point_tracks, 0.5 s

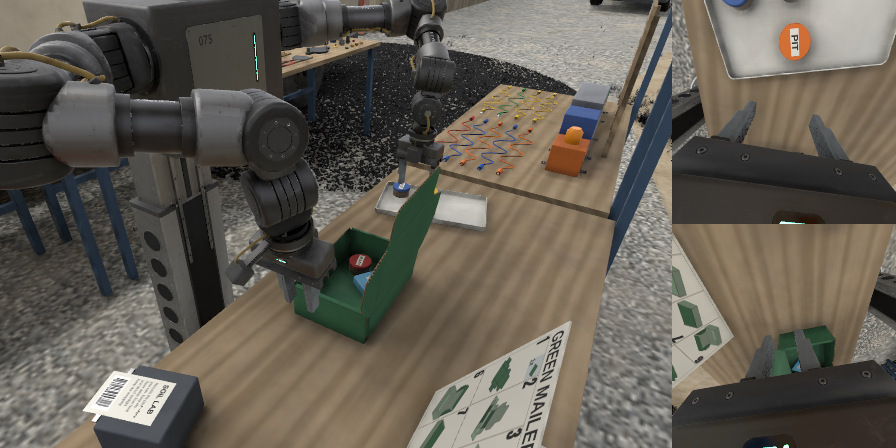R -53 112 666, 7 74 67, -87 -28 41, 30. L 216 -110 1187, -3 84 54, 81 34 -49, 75. Base. Camera 1483, 2 -84 -54
0: (289.1, 240.8, 0.586)
1: (314.3, 302.7, 0.656)
2: (286.8, 291.2, 0.677)
10: (420.6, 140.6, 1.123)
11: (430.7, 187.6, 1.164)
12: (399.3, 177.4, 1.210)
base: (0.000, 0.000, 0.000)

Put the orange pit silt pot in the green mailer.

0: (288.8, 241.0, 0.586)
1: (314.1, 303.0, 0.656)
2: (286.6, 291.4, 0.676)
10: (431.9, 145.6, 1.209)
11: (439.1, 190.6, 1.243)
12: (413.6, 178.6, 1.303)
